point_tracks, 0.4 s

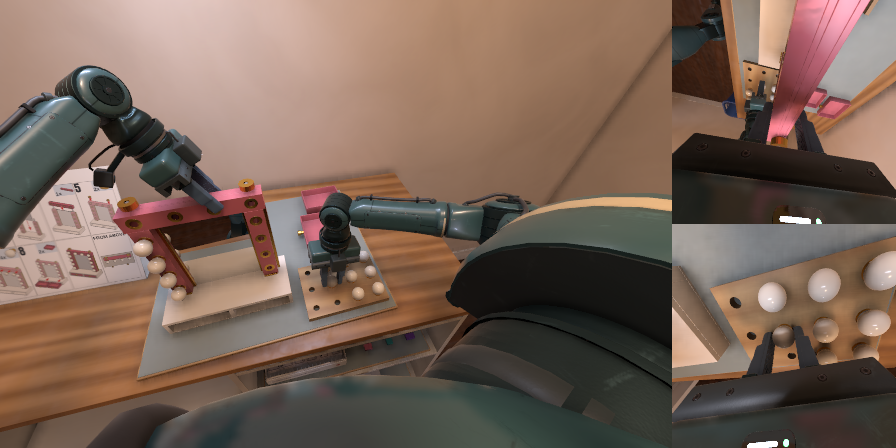R -10 139 657, -6 79 61, 96 -12 25, 28. L -225 -47 490, 41 56 72, -29 -67 68, 31. Base. Head -35 44. Camera 605, 0 -72 -69
0: (333.6, 243.1, 0.584)
1: (321.4, 280.4, 0.651)
2: (340.0, 276.9, 0.663)
10: (155.9, 148.9, 0.404)
11: (214.3, 189.8, 0.508)
12: (213.6, 206.6, 0.473)
base: (0.000, 0.000, 0.000)
head: (-0.611, 0.769)

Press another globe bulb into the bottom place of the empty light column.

0: (333.1, 236.2, 0.568)
1: (326.0, 273.9, 0.640)
2: (334.0, 272.4, 0.645)
10: (161.3, 157.0, 0.413)
11: (217.3, 200.8, 0.506)
12: (217.1, 207.3, 0.492)
